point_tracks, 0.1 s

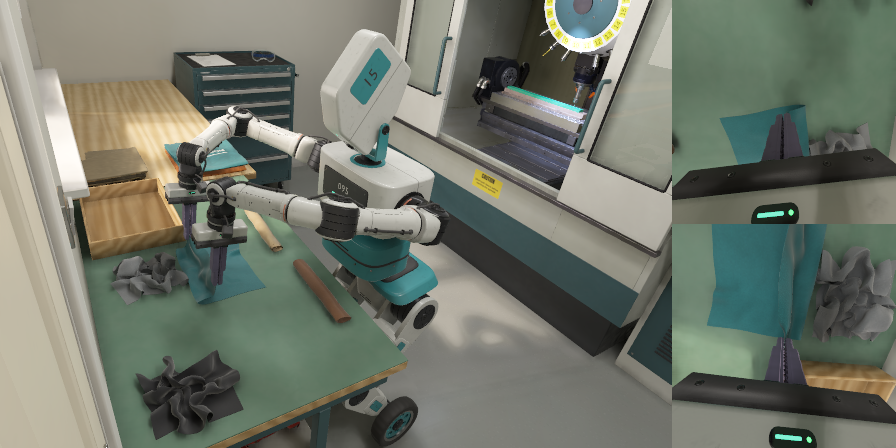R -450 31 1393, -17 87 46, -85 10 -51, 2. L -316 146 1208, -18 87 46, -85 10 -52, 2. Base. Camera 837, 8 -85 -51
0: (188.7, 198.0, 1.339)
1: (191.5, 232.8, 1.399)
2: (184.0, 233.7, 1.388)
10: (218.5, 239.6, 1.153)
11: (211.7, 278.9, 1.203)
12: (219.8, 277.5, 1.214)
base: (0.000, 0.000, 0.000)

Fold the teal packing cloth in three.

0: (189.4, 201.9, 1.345)
1: (192.6, 236.3, 1.406)
2: (185.6, 237.2, 1.396)
10: (219.5, 244.8, 1.161)
11: (213.6, 283.6, 1.212)
12: (221.8, 282.1, 1.223)
